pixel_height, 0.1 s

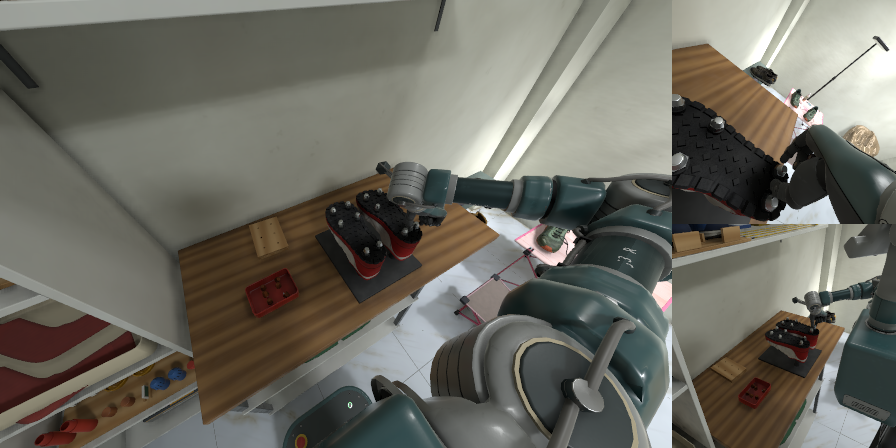R 229 486 418, 1 100 -1, 88 0 48, 14, tips 15 26 124, 15 68 125, 6 43 74, -10 41 66, -22 39 60. Base. Head -30 49. Camera 679, 0 76 65, 100 0 0

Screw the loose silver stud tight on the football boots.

R416223194501485500499t500500500i500500500m500500500r500500499l500500499 B500500500
